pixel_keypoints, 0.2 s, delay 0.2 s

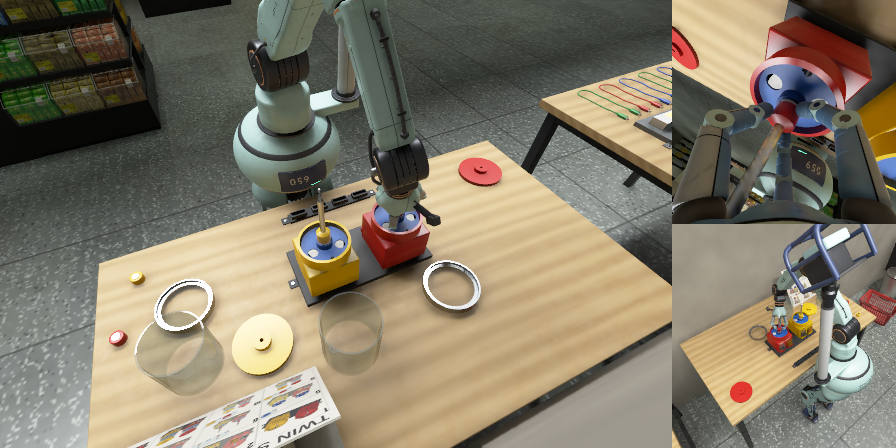R 146 -38 766, 17 24 96, -95 30 9, 30, tips 0 -23 146, 20 12 146, -19 11 146. Base. Camera 718, -3 -65 -76

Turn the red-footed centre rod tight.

R559449502567471501553477500t500513496i483489493m515491494 B500500500
